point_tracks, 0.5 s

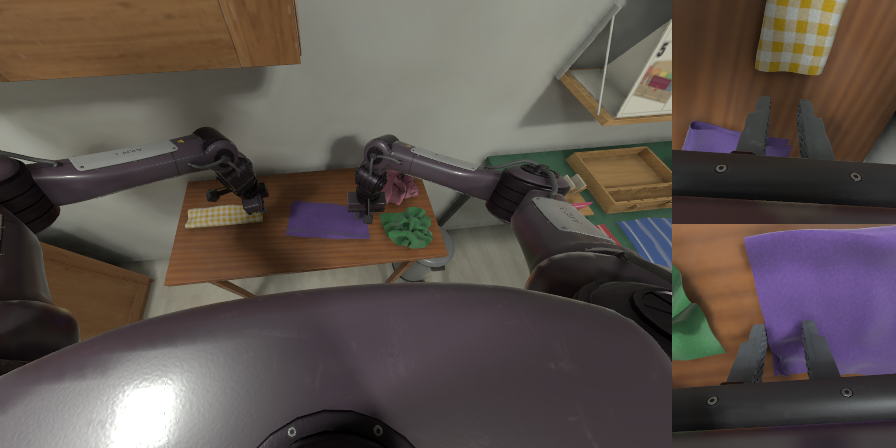R 92 -23 767, 0 46 89, -100 1 0, 30. L -243 -60 728, -2 29 96, -28 -92 27, 23. Base. Head -6 63. Camera 1455, 0 -45 -89
0: (366.1, 196.4, 0.660)
1: (369.2, 216.1, 0.767)
2: (354.5, 216.2, 0.767)
10: (247.2, 188.3, 0.613)
11: (259.1, 198.5, 0.733)
12: (261.5, 210.4, 0.722)
base: (0.000, 0.000, 0.000)
head: (-0.101, 1.099)

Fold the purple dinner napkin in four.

0: (365.7, 198.1, 0.668)
1: (368.8, 217.3, 0.775)
2: (354.3, 217.4, 0.775)
10: (247.1, 188.4, 0.613)
11: (259.1, 198.6, 0.734)
12: (261.5, 210.5, 0.722)
